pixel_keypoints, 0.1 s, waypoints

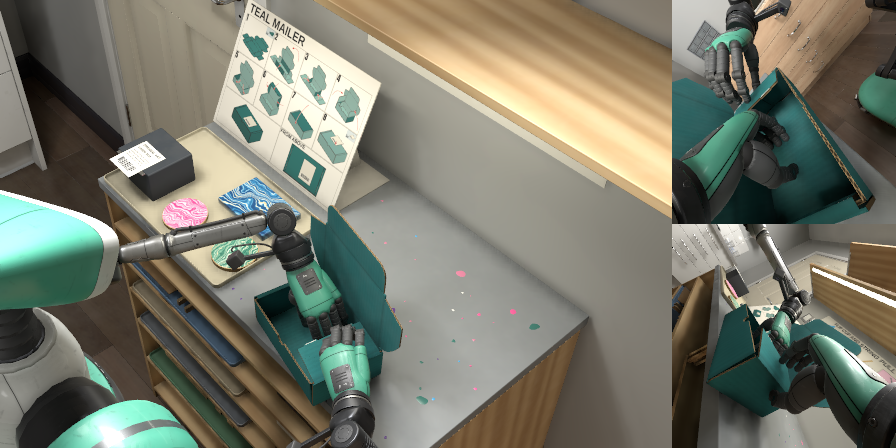R 18 227 1467, 21 -3 98, -37 -93 5, 44, tips 15 17 124, 21 76 126, 4 76 125, -12 77 121, -27 79 109. L -41 194 1579, 8 69 72, -49 -61 63, 37, tips 16 -20 124, 21 -73 125, 4 -72 125, -13 -73 121, -27 -75 109. Base. Camera 2083, 1 -71 -70

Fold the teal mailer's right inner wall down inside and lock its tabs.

R492710505517724501502676506t500501500i501500499r499500500l500499500 L469596501470645499483674502t500499500i500501501m500500500r500500500l500500500 B500500500
